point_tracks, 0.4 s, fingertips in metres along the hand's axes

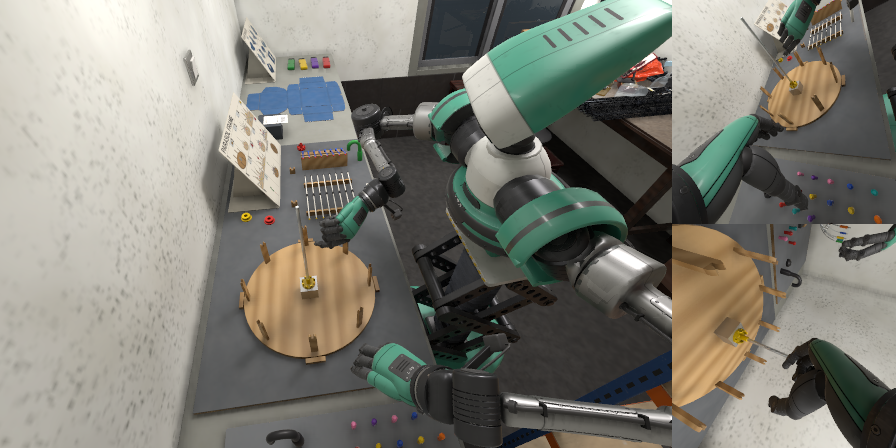R -37 23 827, -85 19 49, -17 78 -60, 30, tips 15 17 125, 15 80 125, 6 43 74, -10 40 66, -22 39 59. L 103 277 558, 2 69 72, 68 52 -52, 96, tips 15 12 123, 21 -106 124, 4 -106 125, -12 -107 122, -28 -104 102. Base. Camera 826, -2 -69 -73
0: (361.6, 223.2, 0.769)
1: (322.6, 224.3, 0.842)
2: (318.9, 239.3, 0.813)
3 thumb: (0.015, 0.017, 0.125)
4 index: (0.015, 0.080, 0.125)
5 middle: (0.006, 0.043, 0.074)
6 ring: (-0.010, 0.040, 0.066)
7 little: (-0.022, 0.039, 0.059)
10: (402.0, 352.8, 0.471)
11: (419.8, 406.2, 0.528)
12: (369.0, 355.1, 0.588)
13 thumb: (0.015, 0.012, 0.123)
14 index: (0.021, -0.106, 0.124)
15 middle: (0.004, -0.106, 0.125)
16 ring: (-0.012, -0.107, 0.122)
17 little: (-0.028, -0.104, 0.102)
base: (0.000, 0.000, 0.000)

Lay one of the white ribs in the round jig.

0: (342.1, 204.3, 0.795)
1: (323.9, 212.1, 0.904)
2: (319.7, 219.6, 0.892)
3 thumb: (0.015, 0.032, 0.125)
4 index: (0.015, 0.061, 0.125)
7 little: (-0.021, 0.039, 0.059)
10: (401.9, 352.4, 0.471)
11: (419.7, 405.9, 0.528)
12: (368.9, 354.8, 0.588)
